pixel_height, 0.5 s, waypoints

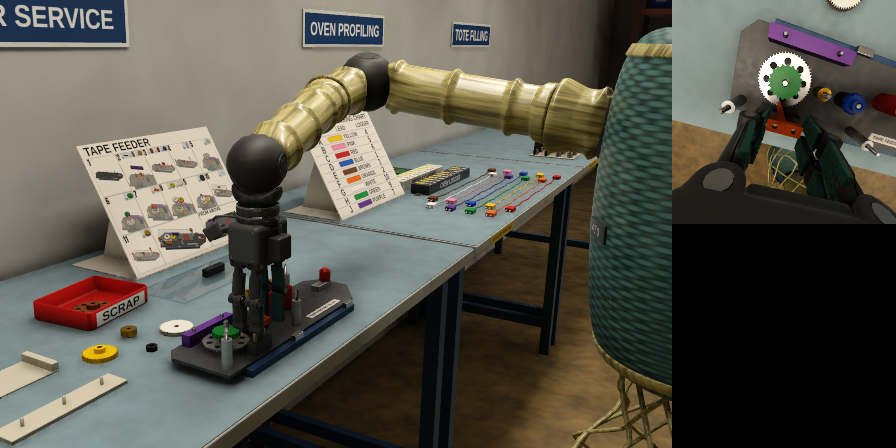R -109 406 1000, 0 100 0, 49 0 87, 43. Base. Camera 488, 0 25 97, 100 -2 0

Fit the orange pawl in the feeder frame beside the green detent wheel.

R259318072500500500490 B500500500
